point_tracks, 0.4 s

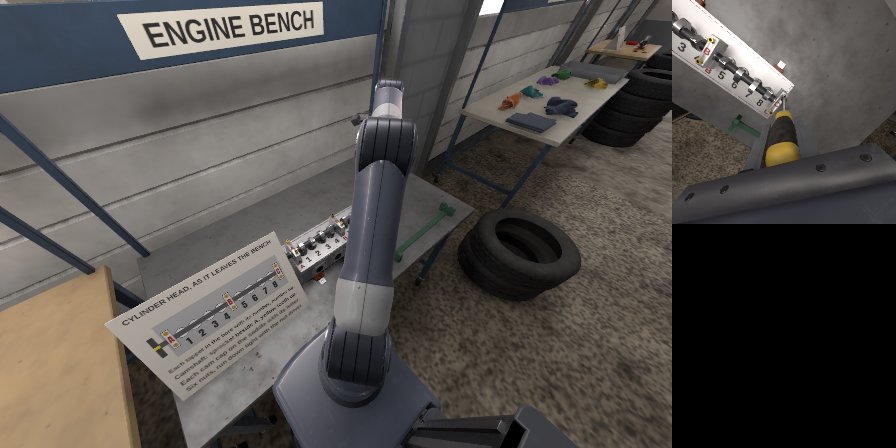R 143 -230 802, -1 60 80, -10 -80 59, 29. Base. Head -40 48. Camera 778, 0 -67 -74
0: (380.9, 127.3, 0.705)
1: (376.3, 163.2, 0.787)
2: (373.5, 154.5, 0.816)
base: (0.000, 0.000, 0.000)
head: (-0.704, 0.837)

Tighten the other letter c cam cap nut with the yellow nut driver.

0: (377.7, 125.2, 0.727)
1: (371.5, 158.9, 0.812)
2: (375.0, 156.7, 0.821)
head: (-0.701, 0.837)
